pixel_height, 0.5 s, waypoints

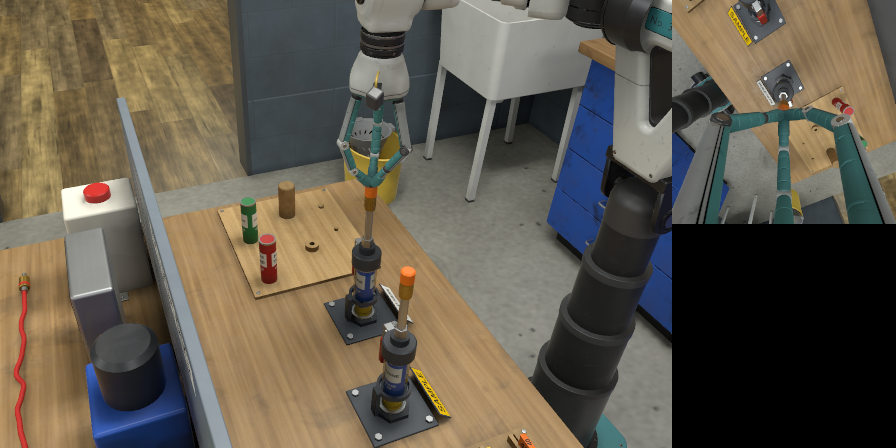R 67 514 807, -1 100 -1, -79 0 61, 0, tips 0 -5 198, 4 2 199, -4 2 198. Base. Camera 804, 1 60 80, 100 -2 0

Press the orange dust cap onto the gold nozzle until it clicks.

R370175295501500499531t500484501i515508501m485509501 B500500500
